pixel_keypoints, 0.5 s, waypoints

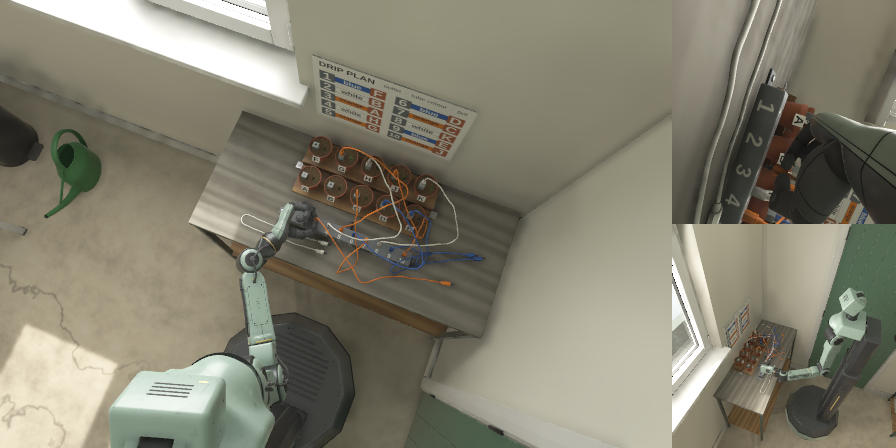R -55 -18 1503, 94 -5 35, -13 -97 21, 1, tips 24 41 129, 25 67 131, 8 54 76, -13 51 67. Base. Camera 1519, 0 -24 -97

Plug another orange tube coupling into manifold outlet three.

R444493506482494506481488505t501505498i501495497m500500500r500500500 B500500500
